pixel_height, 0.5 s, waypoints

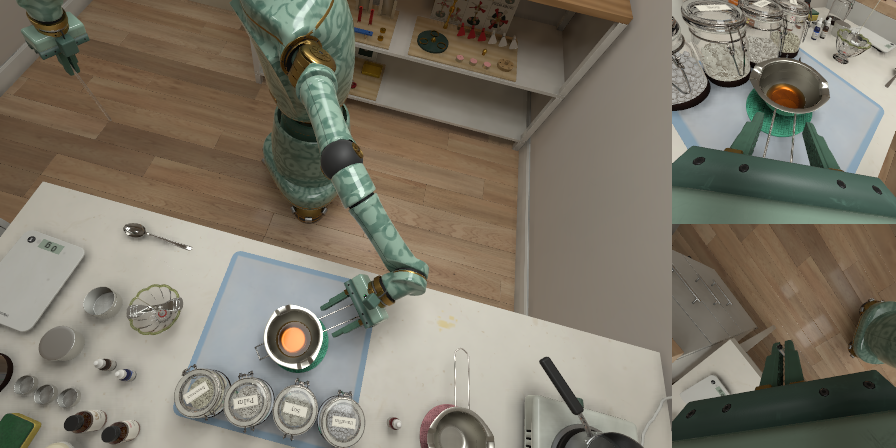R -596 679 735, -21 98 5, 61 9 79, 5. L 64 844 167, -76 55 -35, -42 -1 91, 55. Base. Camera 913, 8 89 44, 100 -9 0

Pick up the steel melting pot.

R071067234500500500495 L330320061500500500460 B500500500
